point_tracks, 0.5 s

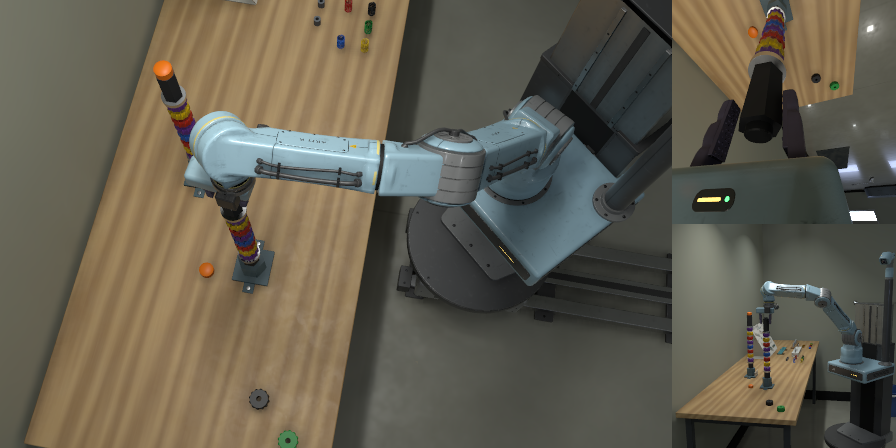R -159 -41 1173, -1 35 94, 96 28 -9, 47. Base. Camera 2211, 1 -34 -94
0: (230.2, 167.7, 1.060)
1: (220.5, 192.7, 1.176)
2: (258.6, 203.8, 1.170)
base: (0.000, 0.000, 0.000)

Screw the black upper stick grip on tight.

0: (228.8, 156.8, 1.066)
1: (221.3, 199.3, 1.171)
2: (254.4, 176.8, 1.186)
